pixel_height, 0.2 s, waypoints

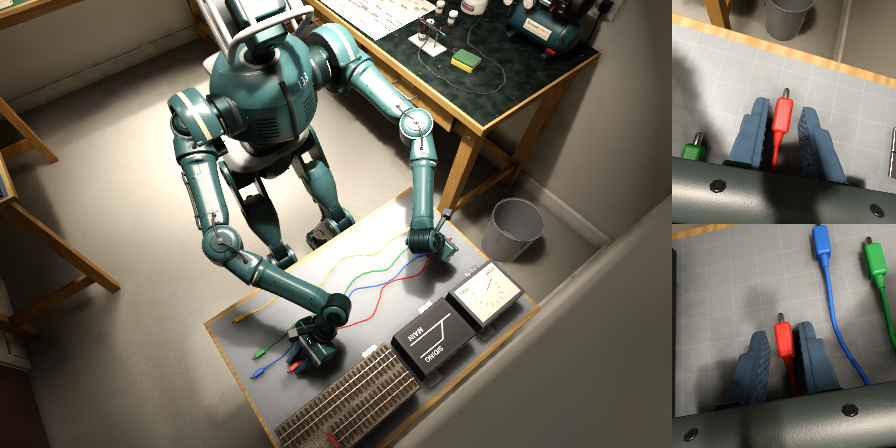R -129 1040 214, -52 74 -43, -63 0 77, 25. L 297 1040 559, 50 77 40, 63 -1 -77, 25. Base. Camera 1057, -2 86 52, 100 3 0

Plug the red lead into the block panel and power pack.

R295363017501501499475 L445241018501499500475 B500500500
